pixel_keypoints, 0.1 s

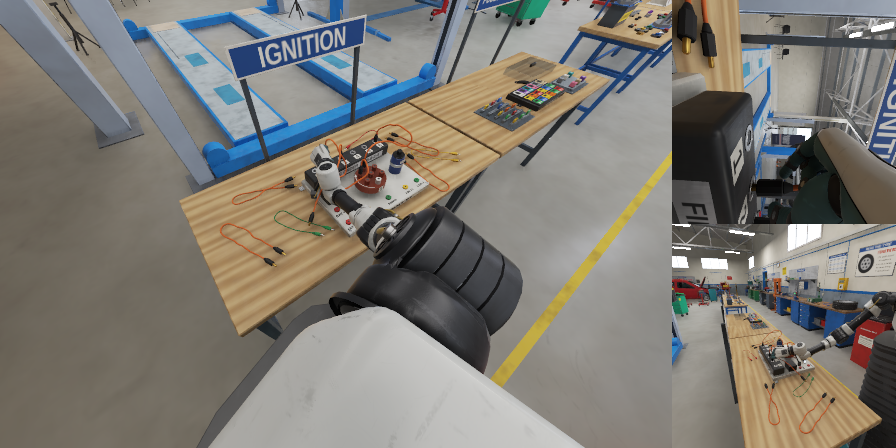R -35 -273 938, 40 -30 87, -76 -63 14, 15, tips 13 27 124, 15 70 125, 6 44 66, -10 42 60, -22 41 53. Base. Head -52 55. Camera 736, 0 -57 -82

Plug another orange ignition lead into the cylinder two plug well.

R477401494494402494488395495t501499500i500498500m500500506r500499503l501497504
